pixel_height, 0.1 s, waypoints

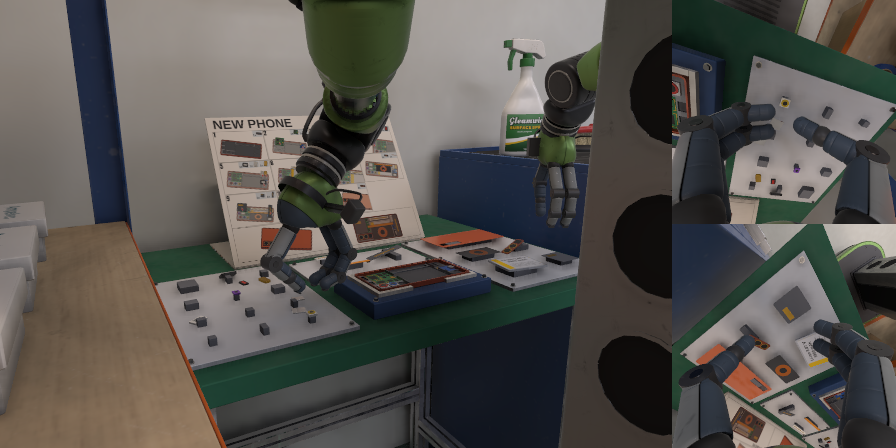R 375 184 844, 0 100 0, -5 0 -100, 65, tips 0 -42 146, 12 40 147, -12 40 147. L -38 228 599, -4 100 -4, -76 -5 -64, 18, tips 0 18 130, 12 -17 131, -12 -17 131. Base. Camera 271, 0 23 97, 100 2 0

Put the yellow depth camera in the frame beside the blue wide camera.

R548212087500500500501t500500500i500500500m500500500 L309305021500500500499t500500500i500499499m500500499 B501500500
